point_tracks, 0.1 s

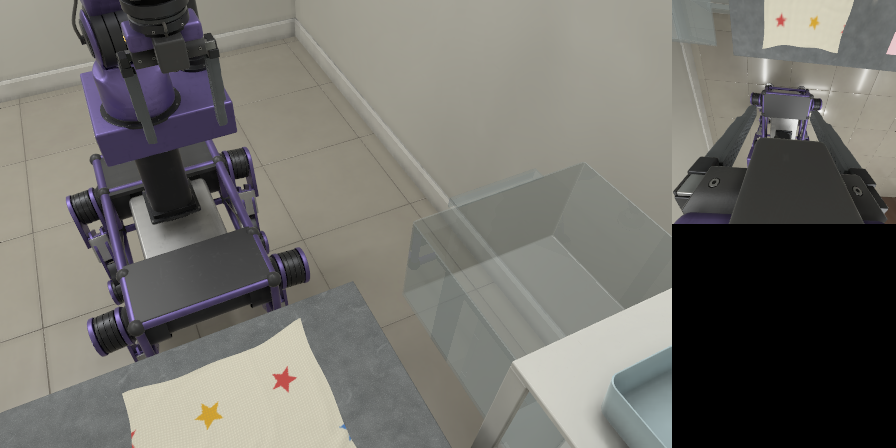R -192 -128 694, 0 68 74, -91 31 -28, 80. Camera 1516, 0 -68 -74
0: (163.1, 35.5, 0.606)
1: (222.9, 112.9, 0.708)
2: (145.8, 132.9, 0.680)

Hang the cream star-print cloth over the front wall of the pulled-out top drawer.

hold
